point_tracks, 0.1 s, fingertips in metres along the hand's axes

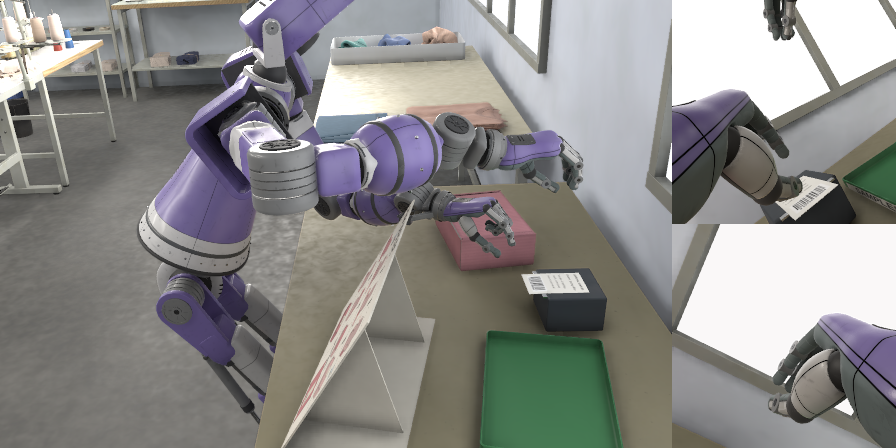R 379 -73 1152, 62 63 47, 78 -54 -30, 11, tips 15 34 124, 21 59 125, 4 60 125, -13 60 121. L 329 43 1349, 59 79 -18, -54 55 64, 13, tips 15 -27 125, 15 -67 125, 6 -44 74, -10 -40 66. Base. Camera 1579, -5 -90 -43
0: (524.6, 130.3, 1.096)
1: (551.3, 185.0, 1.156)
2: (567.4, 174.7, 1.147)
3 thumb: (0.015, 0.034, 0.124)
4 index: (0.021, 0.059, 0.125)
5 middle: (0.004, 0.060, 0.125)
6 ring: (-0.013, 0.060, 0.121)
10: (464.0, 197.0, 1.370)
11: (495.7, 249.0, 1.359)
12: (507.5, 240.1, 1.338)
13 thumb: (0.015, -0.027, 0.125)
14 index: (0.015, -0.067, 0.125)
15 middle: (0.006, -0.044, 0.074)
16 ring: (-0.010, -0.040, 0.066)
base: (0.000, 0.000, 0.000)

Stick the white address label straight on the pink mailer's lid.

0: (524.4, 129.7, 1.097)
1: (551.0, 184.4, 1.158)
2: (567.1, 174.1, 1.148)
3 thumb: (0.015, 0.033, 0.124)
4 index: (0.021, 0.060, 0.125)
10: (463.9, 196.7, 1.371)
11: (495.5, 248.6, 1.361)
12: (507.4, 239.7, 1.339)
14 index: (0.016, -0.067, 0.125)
16 ring: (-0.010, -0.040, 0.065)
base: (0.000, -0.012, -0.003)
